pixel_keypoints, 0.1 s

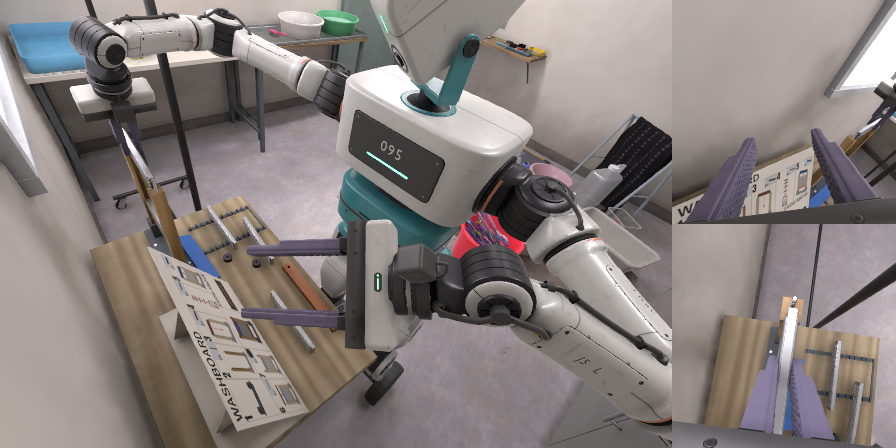R -477 -179 741, -32 47 82, 77 -38 52, 13. L -95 69 385, -95 4 31, 3 -97 22, 62. Base. Camera 832, 13 -70 -71

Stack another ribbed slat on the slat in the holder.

R284327502292389506300386496 L516586500
